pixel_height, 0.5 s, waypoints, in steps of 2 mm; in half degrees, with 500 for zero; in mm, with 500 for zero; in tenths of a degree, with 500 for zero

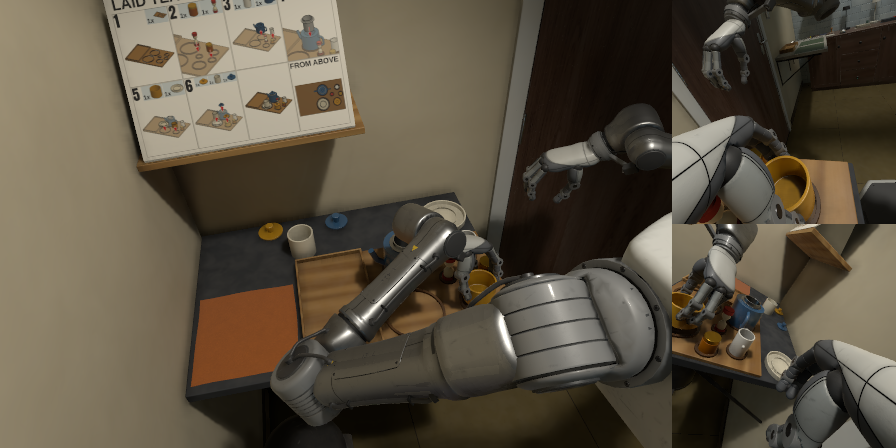R 416 737 854, -17 99 5, -95 -17 28, 40, tips 14 23 134, 25 79 135, 6 79 135, -11 79 131. L 227 797 650, 21 94 -27, -78 0 -62, 60, tips 12 -10 134, 26 -86 135, 7 -89 135, -11 -47 60. Base. Camera 1744, -7 67 74, 99 11 0

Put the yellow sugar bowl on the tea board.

R544195504500500500501t500499500i500500500m500499500r500501500 L479289464500500500485t501484499i498507500m500508498r500500500 B500500500
